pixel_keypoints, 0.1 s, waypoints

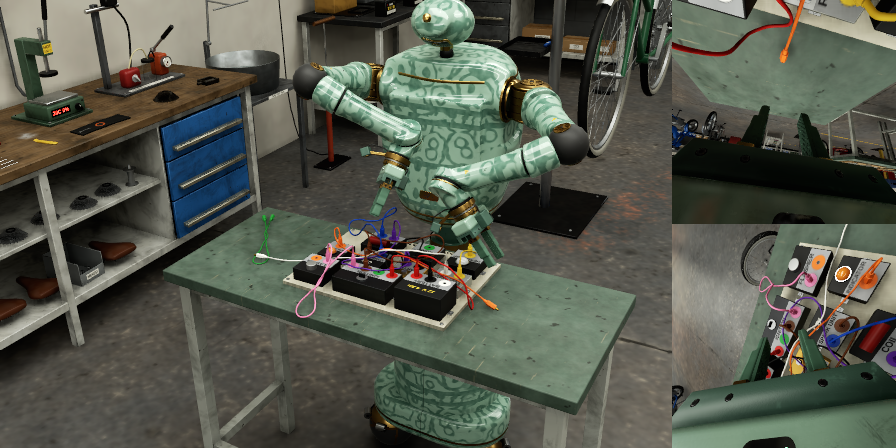R 101 -33 1966, -39 92 -3, -7 0 100, 40. L 379 81 1833, 54 84 3, 55 -38 75, 40. Base. Camera 1877, -5 -90 -43

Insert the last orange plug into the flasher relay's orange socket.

R549412502526471504530476503 L621512510650568512639584513 B500500500
